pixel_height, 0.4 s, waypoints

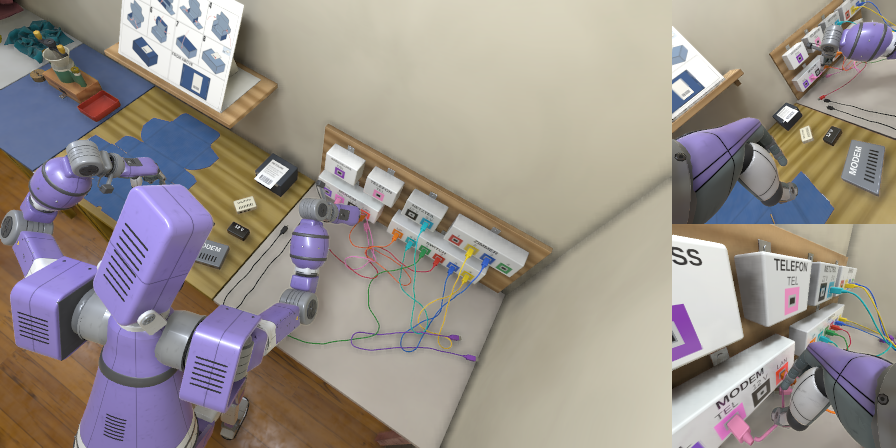R 160 1140 721, 11 85 52, 98 -2 -18, 16, tips 13 25 124, 15 68 125, 6 43 74, -10 40 66. L -438 989 667, 1 100 0, -77 0 -63, 15, tips 15 -25 124, 15 -68 125, 6 -43 75, -10 -40 67. Base. Camera 1251, 9 86 50, 99 -10 0

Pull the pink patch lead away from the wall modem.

R349211117500500501485t503521494i503481494m500500497r500500497 L152189264500500500501t500501500i501500500m500500500r500500500 B500500500
